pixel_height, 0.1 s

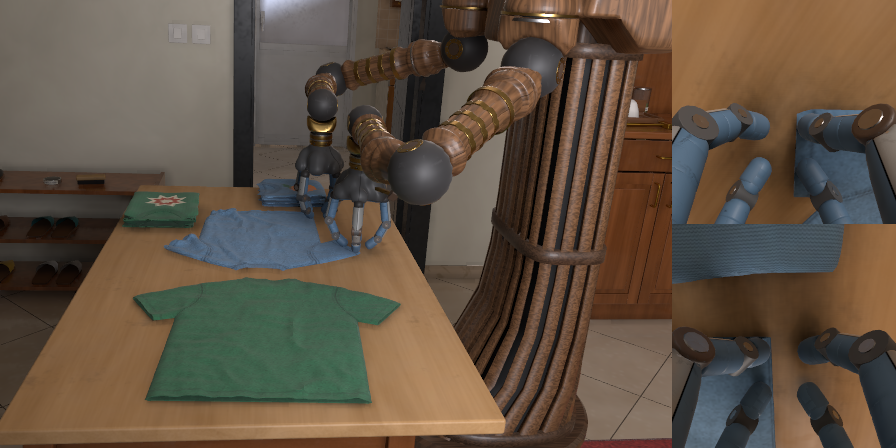R -20 562 1736, 0 100 0, 78 0 -62, 40, tips 0 -30 179, 30 0 179, 0 30 179, -30 0 179. L 78 562 1511, 0 100 0, -7 0 -100, 40, tips 0 30 179, 30 0 179, 0 -30 179, -30 0 179. Base. Camera 584, 2 33 94, 100 -5 0

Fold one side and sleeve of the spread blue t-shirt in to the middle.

R317209021500500500499t500500500i500500500m500500500r500500500 L356240021500500500499t500500500i500500500m500500500r500500500 B500500500
